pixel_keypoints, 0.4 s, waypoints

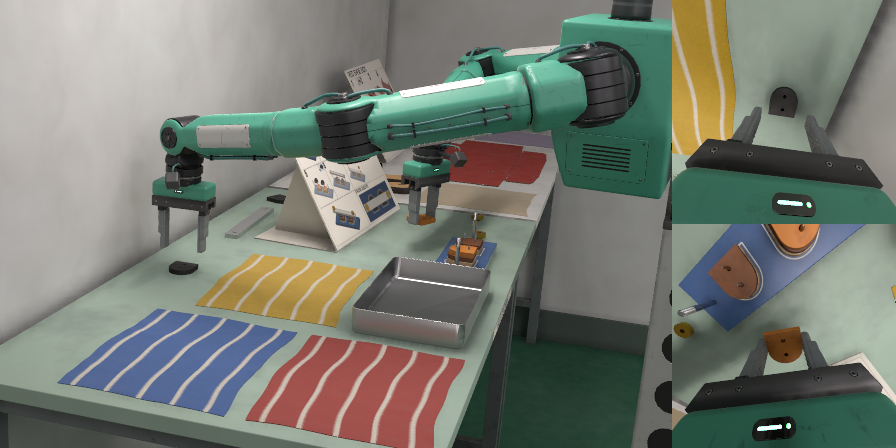R 183 -16 2143, -7 96 26, -66 15 -73, 49. L -291 36 1924, -6 96 27, -96 -13 24, 65. Base. Camera 614, 6 -96 -26

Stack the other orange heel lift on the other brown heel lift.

R620394490618473489610481491 L348436500327523500368531500 B500500500
